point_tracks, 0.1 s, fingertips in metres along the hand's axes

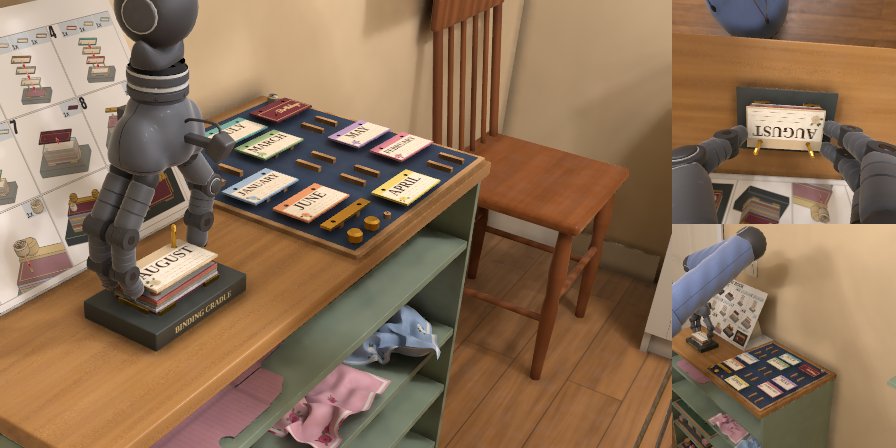R -186 30 962, -7 88 46, -52 36 -77, 96, tips 0 -59 177, 15 59 178, -15 59 178. Camera 1346, 7 -88 -46
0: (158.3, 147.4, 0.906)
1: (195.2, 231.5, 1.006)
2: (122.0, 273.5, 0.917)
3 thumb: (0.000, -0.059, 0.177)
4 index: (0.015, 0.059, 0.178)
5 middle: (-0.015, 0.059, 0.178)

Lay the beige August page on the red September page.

0: (158.5, 156.6, 0.911)
1: (190.9, 241.8, 1.006)
2: (127.3, 278.9, 0.928)
3 thumb: (0.000, -0.053, 0.176)
4 index: (0.015, 0.054, 0.178)
5 middle: (-0.015, 0.055, 0.178)
